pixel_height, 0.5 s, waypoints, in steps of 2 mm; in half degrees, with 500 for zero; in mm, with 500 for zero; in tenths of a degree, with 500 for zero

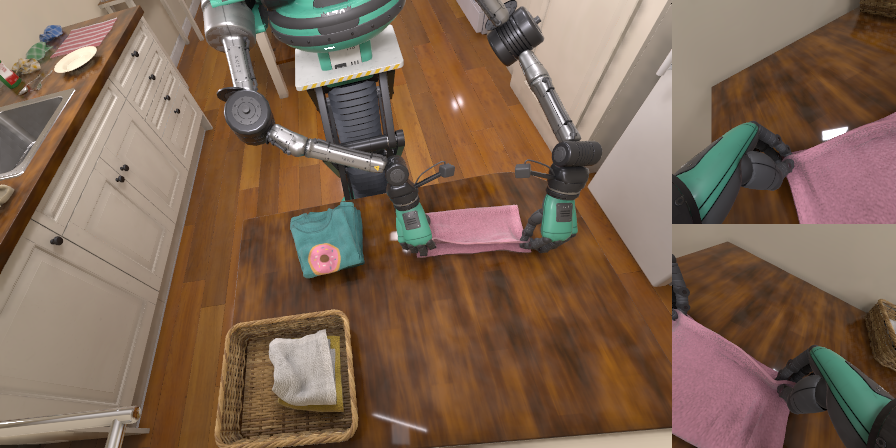R 81 747 418, 23 96 17, 3 16 -99, 0, tips 15 49 121, 23 57 126, 3 55 126, -13 48 122, -28 51 109. L 305 749 397, -26 95 17, -3 -18 98, 0, tips 21 -48 121, 24 -58 126, 4 -49 122, -12 -50 121, -27 -52 109. Base. Camera 1556, -17 82 55, 98 20 0

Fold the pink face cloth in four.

R427239404500500500505t500484504i498503499m501505499r500511500l499510500 L526239403500500500500t499473484i495522490m500502499r500500500l500499500 B500500500
